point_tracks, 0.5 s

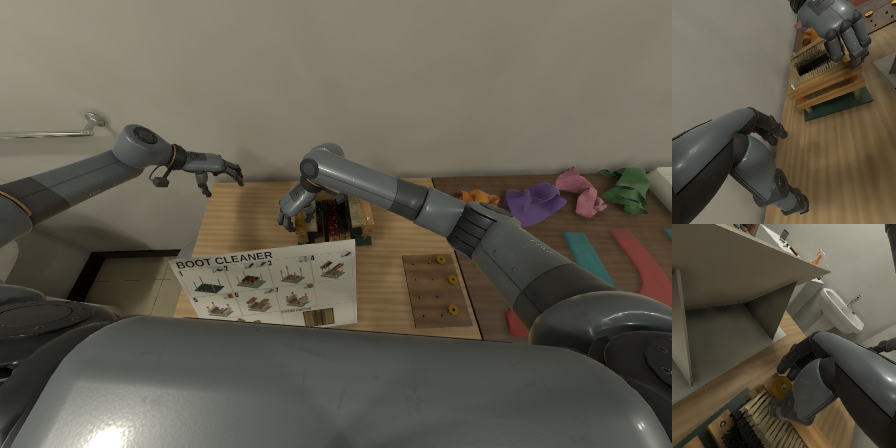R -108 -4 678, 0 49 87, -89 39 -22, 35, tips 17 21 124, 26 73 125, 6 73 124, -13 40 66. L -346 -115 701, 0 50 87, -85 45 -26, 82, tips 17 2 124, 28 -96 125, 6 -96 125, -13 -41 66. Base. Head 4 60. Camera 741, 0 -50 -87
0: (292.5, 197.8, 0.574)
1: (307.4, 218.0, 0.684)
2: (290.1, 225.1, 0.672)
3: (0.017, 0.021, 0.124)
4: (0.026, 0.073, 0.125)
5: (0.006, 0.073, 0.124)
6: (-0.013, 0.040, 0.066)
10: (203.1, 156.2, 0.597)
11: (206.3, 192.5, 0.688)
12: (238.7, 178.9, 0.714)
13: (0.017, 0.002, 0.124)
14: (0.028, -0.096, 0.125)
15: (0.006, -0.096, 0.125)
16: (-0.013, -0.041, 0.066)
base: (0.000, 0.000, 0.000)
head: (0.070, 1.048)

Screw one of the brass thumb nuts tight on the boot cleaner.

0: (291.9, 196.6, 0.576)
1: (304.9, 214.2, 0.691)
2: (291.6, 227.7, 0.668)
3: (0.017, 0.019, 0.124)
4: (0.026, 0.075, 0.125)
5: (0.006, 0.075, 0.125)
10: (202.9, 156.2, 0.598)
11: (206.1, 192.5, 0.688)
12: (238.7, 178.9, 0.715)
13: (0.017, 0.003, 0.124)
